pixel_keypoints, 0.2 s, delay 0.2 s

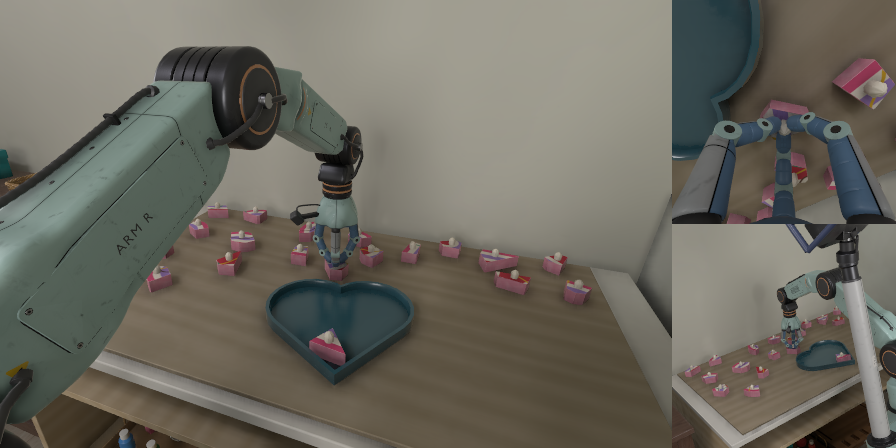R 0 76 833, -2 91 41, 4 -41 91, 8, tips 0 -12 143, 11 5 144, -10 5 144. Base. Camera 452, 2 -92 -40

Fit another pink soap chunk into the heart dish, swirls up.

R500461477499542482498536474t500516491i478488485m522488483 B500500500
